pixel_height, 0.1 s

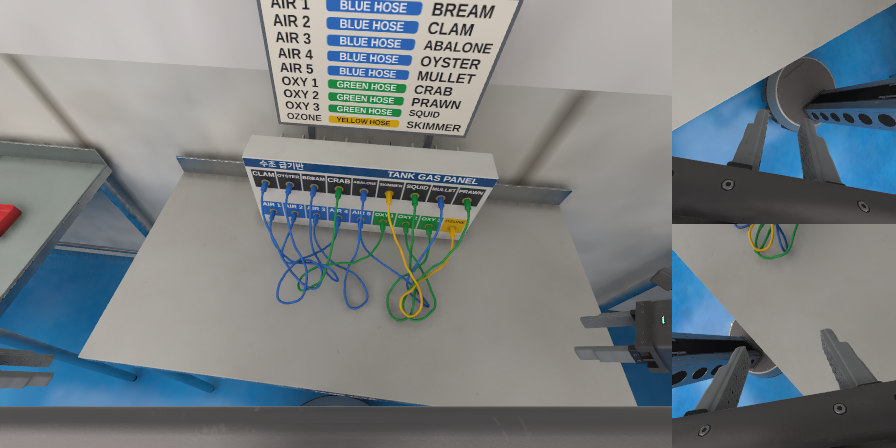R 445 555 152, -54 82 18, 64 26 73, 70. L -490 556 99, 54 84 10, 59 -29 -75, 30. Base. Head 0 54. Camera 789, 0 81 58, 100 0 0

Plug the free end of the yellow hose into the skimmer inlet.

R617360230495495498500 L041369232 B500500500 E499501
